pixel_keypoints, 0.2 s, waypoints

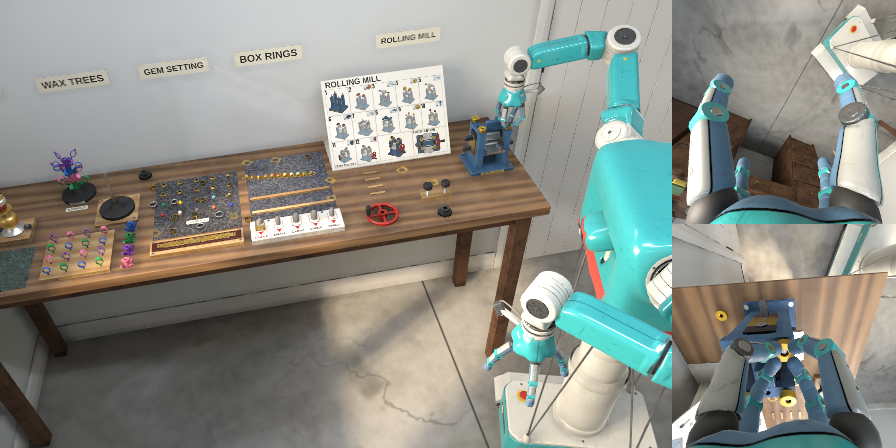R 551 -324 1927, 6 75 66, -62 55 -56, 13, tips 0 -12 120, 15 0 121, 0 14 122, -14 0 121. L 374 285 1188, 4 74 67, 13 -67 74, 126, tips 0 73 123, 73 0 123, 0 -73 123, -73 0 123. Base. Camera 1252, -5 -74 -67

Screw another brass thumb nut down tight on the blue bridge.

R675293497673339499667349495t500489503i508500501m500509501r491500501 L698657500 B500500500
